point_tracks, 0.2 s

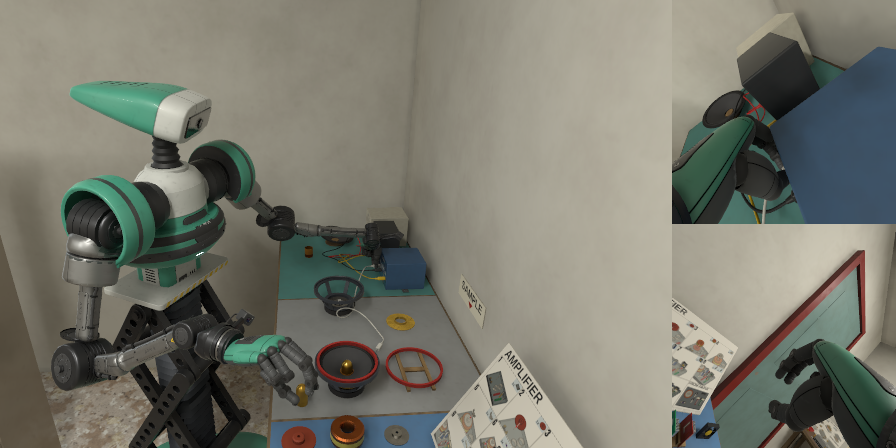R -57 274 744, 62 77 -17, 64 -62 -46, 29, tips 15 25 124, 23 68 125, 6 69 126, -10 40 66, -21 39 59. L 159 159 1806, 7 89 46, 0 46 -89, 6, tips 16 -34 124, 23 -56 125, 6 -54 126, -10 -42 57, -22 -41 52. Base. Camera 886, 2 -92 -38
0: (257.2, 330.9, 0.764)
1: (291.4, 396.3, 0.755)
2: (309.4, 383.1, 0.733)
3: (0.015, 0.025, 0.124)
4: (0.023, 0.068, 0.125)
5: (0.006, 0.069, 0.126)
6: (-0.010, 0.040, 0.066)
7: (-0.021, 0.039, 0.059)
10: (373.8, 236.5, 1.751)
11: (375.1, 264.4, 1.795)
12: (374.6, 261.0, 1.818)
13: (0.016, -0.034, 0.124)
14: (0.023, -0.056, 0.125)
15: (0.006, -0.054, 0.126)
16: (-0.010, -0.042, 0.057)
17: (-0.022, -0.041, 0.052)
base: (0.000, 0.000, 0.000)

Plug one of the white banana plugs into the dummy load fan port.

0: (258.4, 331.4, 0.764)
1: (292.4, 396.9, 0.756)
2: (310.6, 383.6, 0.733)
4: (0.023, 0.069, 0.125)
7: (-0.021, 0.039, 0.060)
10: (376.0, 236.6, 1.749)
11: (377.5, 264.2, 1.795)
12: (377.1, 261.5, 1.813)
13: (0.024, -0.087, 0.086)
14: (0.017, -0.027, 0.108)
15: (0.004, -0.025, 0.105)
17: (-0.022, -0.042, 0.051)
